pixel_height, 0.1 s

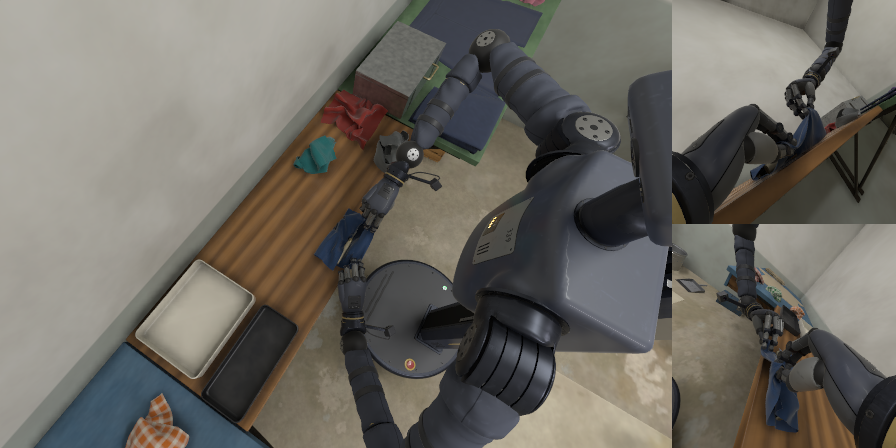R 156 799 325, -23 92 -33, -51 -40 -76, 0, tips 17 45 122, 25 56 126, 6 53 125, -10 43 56, -22 42 51. L 113 848 225, -2 38 93, 3 93 -38, 0, tips 15 -40 126, 27 -48 125, 7 -51 127, -9 -40 62, -21 -39 56. Base. Camera 876, 6 92 38, 100 -7 0

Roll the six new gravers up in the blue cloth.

R369223082499501500501t500516493i497488495m500491495l500500500 L352262036490502498501t503472488i493511495m498514492r500500497l500499498 B500500500
